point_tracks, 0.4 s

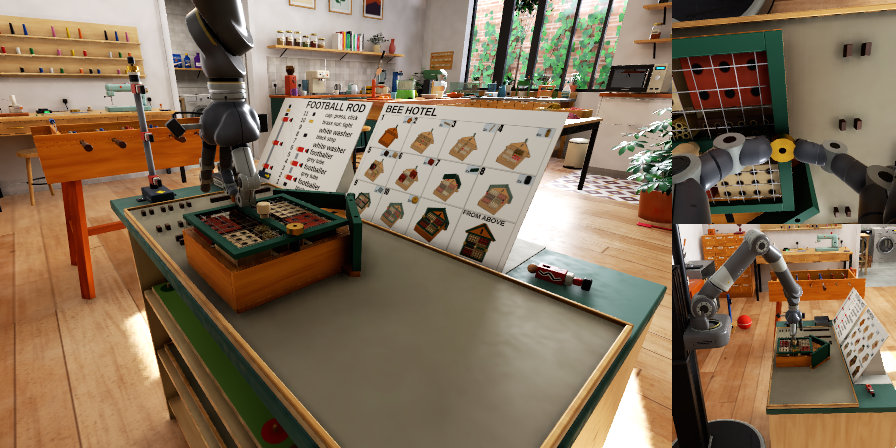R -179 -43 661, 0 93 36, -54 -30 79, 18, tips 0 -23 157, 30 116 164, 0 18 159, -30 116 164. Camera 309, 0 -93 -36
0: (230.7, 133.2, 0.617)
1: (241.1, 202.5, 0.646)
2: (234.3, 197.2, 0.676)
3: (0.000, -0.023, 0.157)
4: (0.030, 0.116, 0.164)
5: (0.000, 0.018, 0.159)
6: (-0.030, 0.116, 0.164)

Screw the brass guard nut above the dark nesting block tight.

0: (231.2, 132.6, 0.618)
1: (236.5, 201.2, 0.650)
2: (239.6, 197.2, 0.673)
4: (0.030, 0.115, 0.165)
5: (0.000, 0.017, 0.159)
6: (-0.030, 0.115, 0.165)
